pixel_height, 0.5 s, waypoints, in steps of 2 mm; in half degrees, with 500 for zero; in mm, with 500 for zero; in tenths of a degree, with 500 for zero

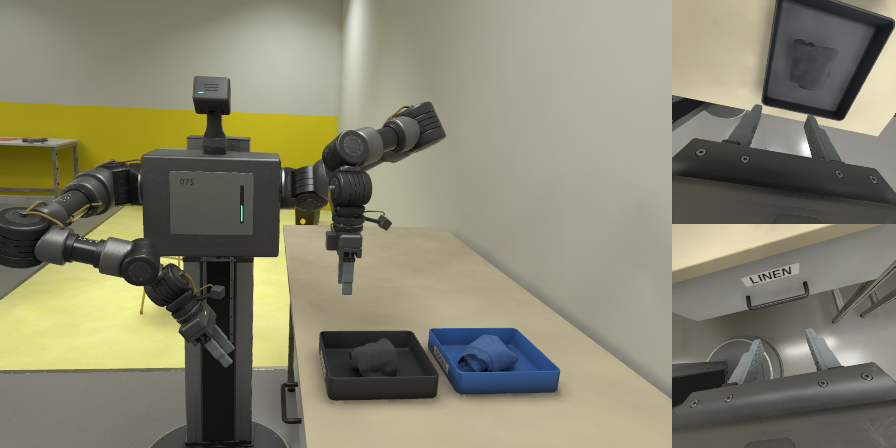R -221 570 1142, 61 79 7, 12 0 -99, 59. L 37 384 1124, 0 100 0, 12 0 -99, 60. Base. Camera 1385, 1 22 98, 100 -5 0

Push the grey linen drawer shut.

R197331438496500535515 L343282501500499500500 B500500500
